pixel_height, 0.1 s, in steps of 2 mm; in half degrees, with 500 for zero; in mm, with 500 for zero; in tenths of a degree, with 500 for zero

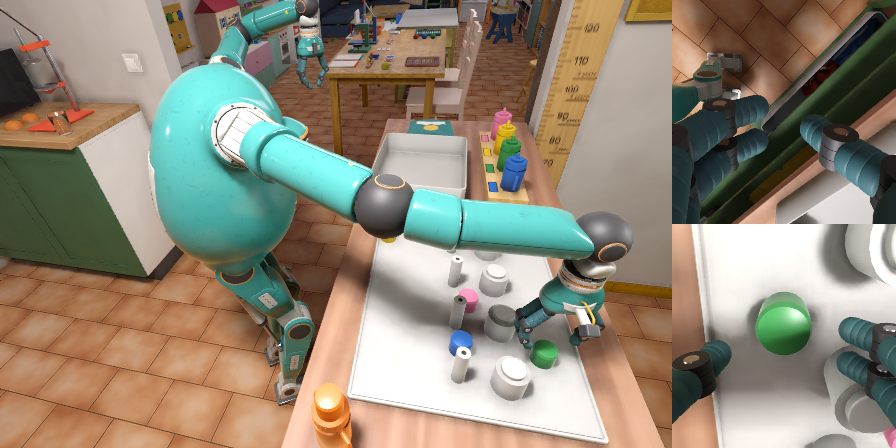R 348 579 391, 1 100 0, -99 1 11, 65, tips 0 -41 145, 12 40 147, -12 41 147. L -102 377 1309, -1 100 -1, 90 1 44, 19, tips 0 19 145, 12 -17 147, -12 -17 147. Base. Camera 1475, -4 61 79, 100 6 0

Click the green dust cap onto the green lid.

R549340443500497500499t500500500i500500500m500499500 L313082549500500500499t500500500i500500500m500501500 B500500500
